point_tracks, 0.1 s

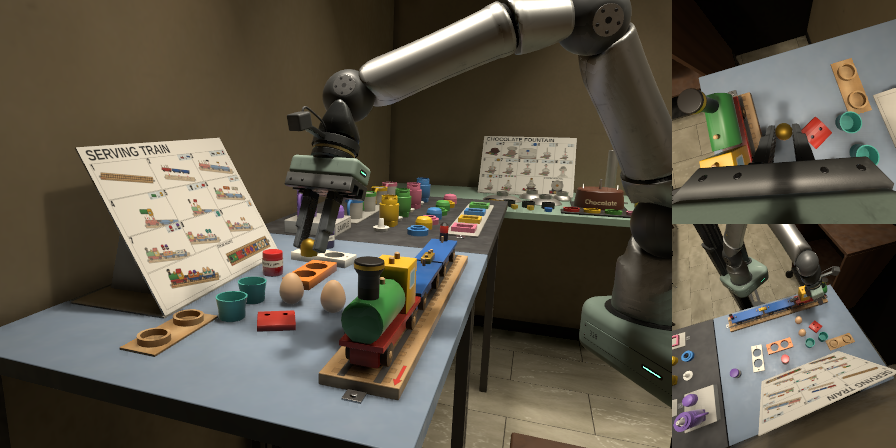R -35 25 732, -24 96 -17, -84 -12 53, 23. Camera 318, 1 -98 -20
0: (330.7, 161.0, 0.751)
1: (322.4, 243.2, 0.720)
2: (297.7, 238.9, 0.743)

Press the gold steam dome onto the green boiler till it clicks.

0: (363.6, 146.3, 0.717)
1: (356.6, 231.7, 0.687)
2: (334.1, 228.8, 0.704)
